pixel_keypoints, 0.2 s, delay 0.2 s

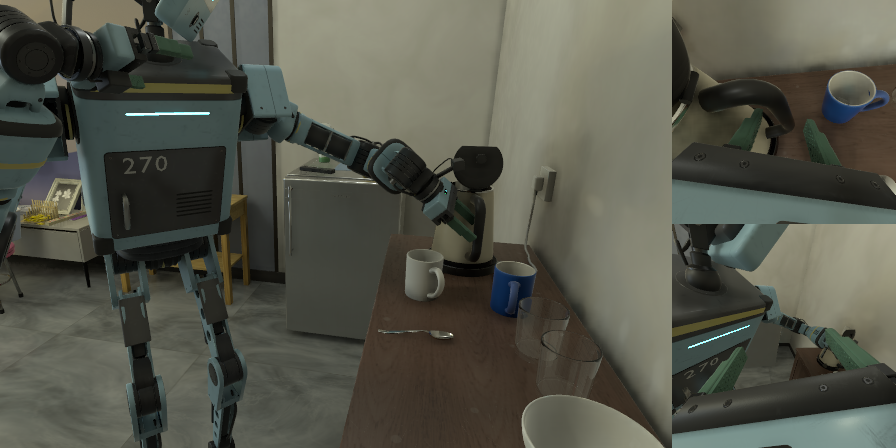R -287 -254 687, 44 -20 88, 85 -23 -48, 110. L 310 8 976, 75 63 17, -31 57 -76, 58. Camera 440, 2 -95 -30

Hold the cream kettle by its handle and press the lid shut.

R254249500 L607470507642535506645505506
